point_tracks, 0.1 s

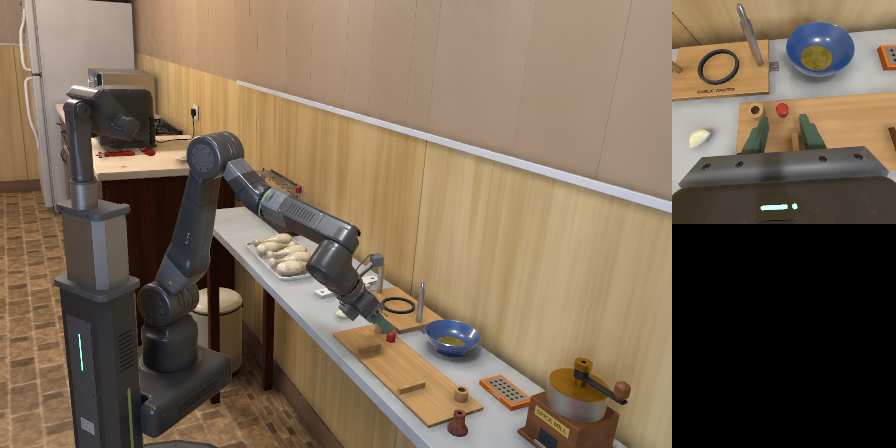R 102 229 1340, 53 65 55, 49 30 -82, 44. Base. Camera 691, 6 -95 -31
0: (352.6, 292.1, 1.274)
1: (371.9, 316.4, 1.366)
2: (387.2, 328.5, 1.314)
base: (0.000, 0.000, 0.000)

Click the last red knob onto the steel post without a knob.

0: (352.2, 291.9, 1.277)
1: (371.4, 316.2, 1.369)
2: (386.6, 328.2, 1.316)
